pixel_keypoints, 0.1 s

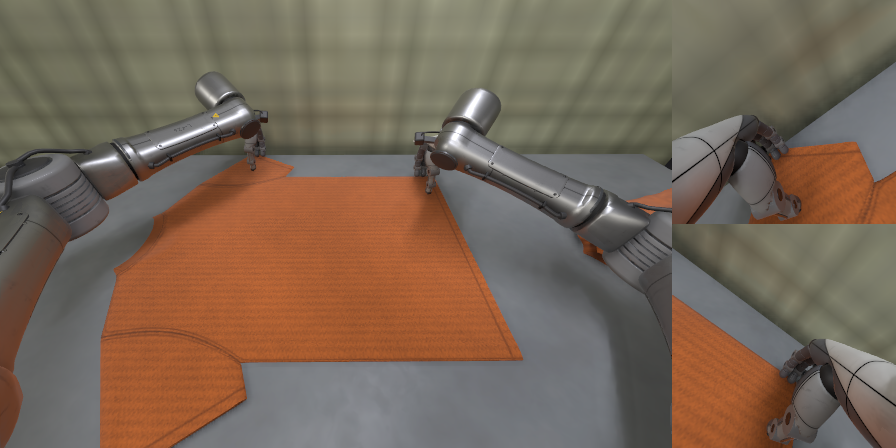R 229 -115 711, 0 74 67, 0 -67 74, 61, tips 12 12 134, 25 90 135, 6 90 135, -11 90 131. L -230 -190 795, 0 74 67, 0 67 -74, 61, tips 12 -12 134, 25 -90 135, 6 -90 135, -11 -90 131. Base. Head 0 42. Camera 1221, 0 -74 -67

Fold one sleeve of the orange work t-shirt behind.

R597369506590449501583421509t500500500i500500500m500500500r500500500 L412342503418415499424392507t500501500i500500500m500500500r500500500 B500500500
